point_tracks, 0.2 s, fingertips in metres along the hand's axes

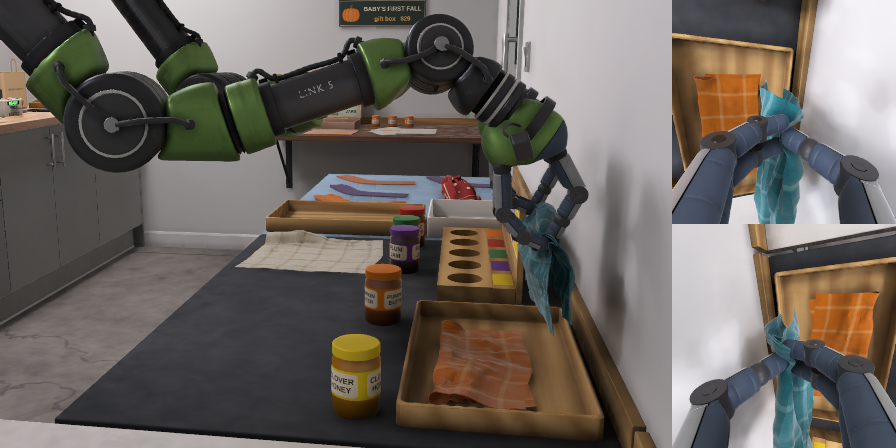R 235 13 854, 27 95 16, -95 23 21, 0, tips 0 -6 141, 12 7 144, -12 13 147. L 266 -30 1041, 27 95 16, 95 -23 -21, 0, tips 0 7 142, 12 -4 145, -12 -6 144. Base. Camera 399, 0 -98 -21
0: (521.2, 130.4, 0.835)
1: (554.8, 232.9, 0.852)
2: (536.7, 237.0, 0.856)
3 thumb: (0.000, -0.006, 0.141)
4 index: (0.012, 0.007, 0.144)
5 middle: (-0.012, 0.013, 0.147)
10: (510.3, 115.2, 1.022)
11: (538.1, 199.4, 1.039)
12: (523.4, 202.9, 1.043)
13 thumb: (0.000, 0.007, 0.142)
14 index: (0.012, -0.004, 0.145)
15 middle: (-0.012, -0.006, 0.144)
base: (0.000, 0.000, 0.000)

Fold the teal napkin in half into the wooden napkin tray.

0: (509.7, 169.2, 0.846)
1: (549.4, 267.6, 0.861)
2: (531.8, 272.5, 0.866)
3 thumb: (0.000, 0.004, 0.137)
4 index: (0.012, -0.001, 0.141)
5 middle: (-0.012, -0.003, 0.140)
10: (500.9, 147.2, 1.033)
11: (533.9, 228.2, 1.049)
12: (519.4, 232.4, 1.053)
13 thumb: (0.000, -0.004, 0.137)
14 index: (0.012, 0.007, 0.140)
15 middle: (-0.012, 0.002, 0.141)
